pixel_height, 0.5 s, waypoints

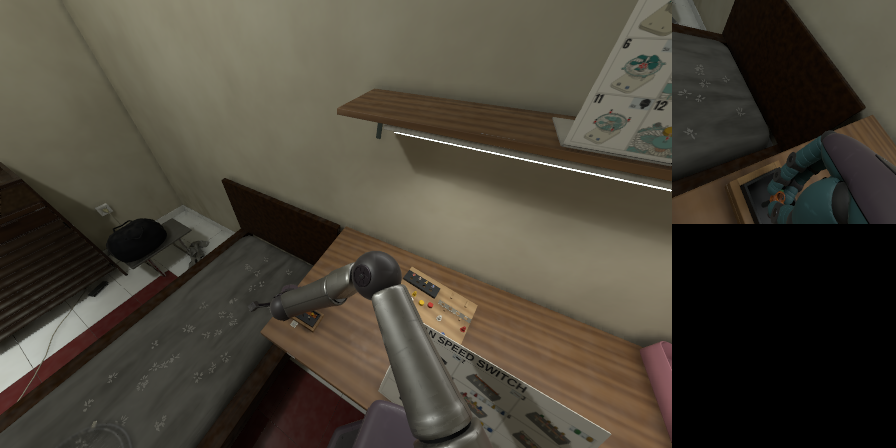R -180 844 427, 0 100 0, -8 0 100, 3, tips 15 37 124, 24 55 126, 6 55 125, -10 42 59, -22 41 54. Base. Camera 895, 0 69 73, 100 0 0

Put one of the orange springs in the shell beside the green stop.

R290304041500500500497t499506498i499497499m500497499r500500500l501499501 B500500500
